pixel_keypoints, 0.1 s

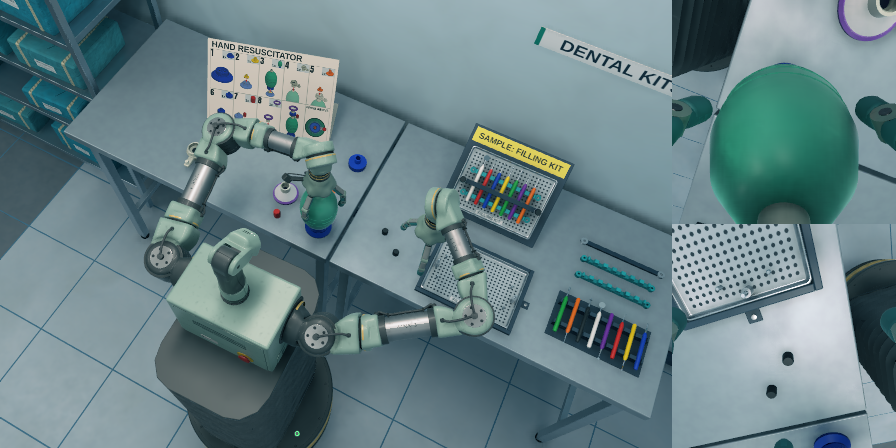R 252 60 1677, -4 46 89, -96 22 -15, 142, tips 0 -82 147, 71 41 146, -71 41 146. L -50 -66 1742, -4 47 88, -45 -80 40, 113, tips 0 64 146, 56 -32 147, -56 -32 147. Base. Camera 1673, 4 -46 -89

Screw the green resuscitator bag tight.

R596501500t500500500i500500501m500500501 L482432500465449493499481507t500495500i496502500m504503500
